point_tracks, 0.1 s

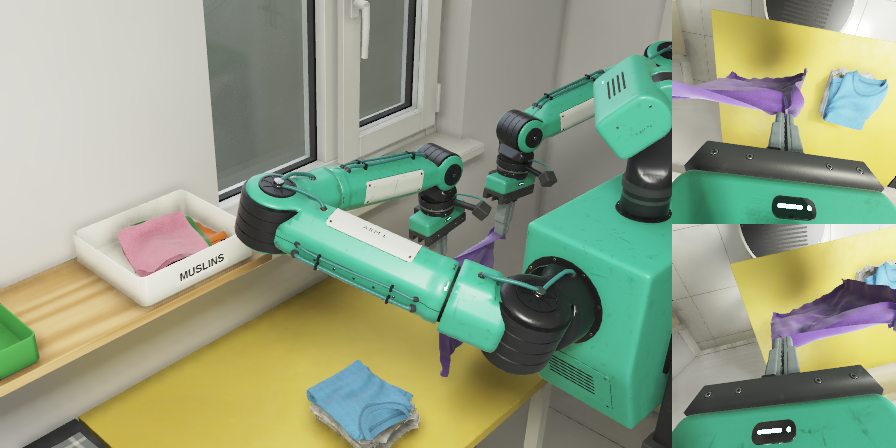R 339 8 1701, -9 91 41, -71 23 -66, 2. L 196 71 1595, 8 83 55, -70 44 -56, 2. Base. Camera 1907, 0 -87 -49
0: (511.1, 172.5, 1.652)
1: (503.7, 225.8, 1.708)
2: (497.5, 228.4, 1.694)
10: (436.4, 207.5, 1.529)
11: (433.5, 262.6, 1.589)
12: (440.6, 257.4, 1.601)
base: (0.000, 0.000, 0.000)

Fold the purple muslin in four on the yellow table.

0: (516.7, 176.7, 1.645)
1: (509.0, 230.1, 1.701)
2: (503.3, 232.5, 1.688)
10: (441.9, 212.5, 1.522)
11: (438.9, 267.6, 1.582)
12: (445.5, 262.8, 1.593)
